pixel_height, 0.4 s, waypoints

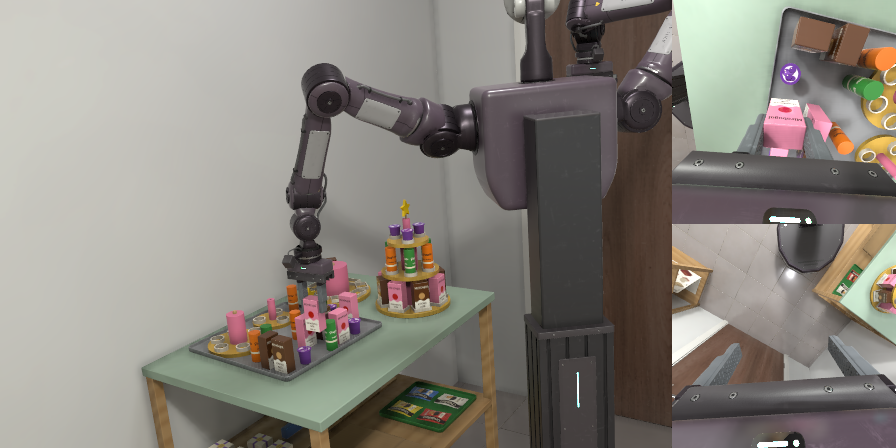R 678 208 1918, 0 100 0, -100 0 -1, 110. L -116 595 1623, -1 100 0, -83 -1 56, 43. Base. Camera 730, -2 23 97, 99 10 0

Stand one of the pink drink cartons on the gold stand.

R589107522 L313300150500500500496 B500500500
